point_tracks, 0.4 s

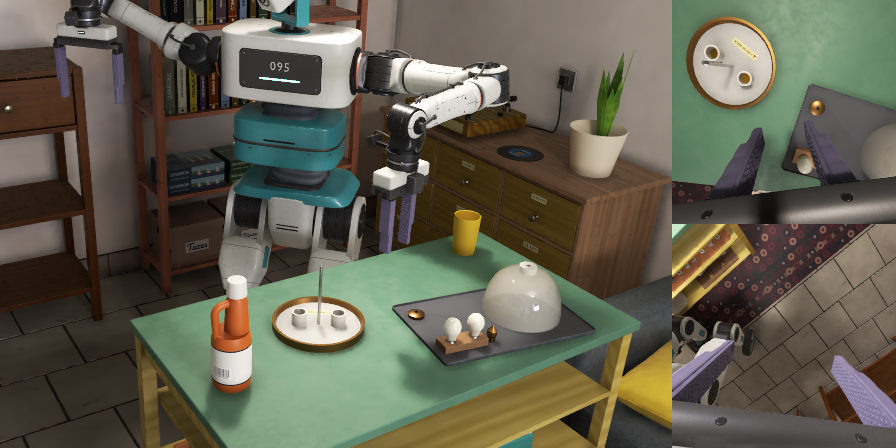R -581 -307 1890, -5 91 42, -97 -14 19, 128. L 121 37 1632, -5 90 42, 65 -29 70, 53. Base. Camera 914, 5 -91 -42
0: (86.8, 43.4, 1.840)
1: (119.5, 97.3, 1.877)
2: (62.5, 90.5, 1.904)
10: (399.1, 186.8, 1.581)
11: (404.4, 235.5, 1.657)
12: (383.1, 246.3, 1.606)
base: (0.000, 0.000, 0.000)

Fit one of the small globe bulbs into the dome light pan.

0: (86.7, 43.5, 1.840)
1: (119.4, 97.5, 1.877)
2: (62.4, 90.6, 1.904)
10: (436.8, 220.6, 1.565)
11: (436.8, 267.1, 1.645)
12: (423.5, 281.4, 1.586)
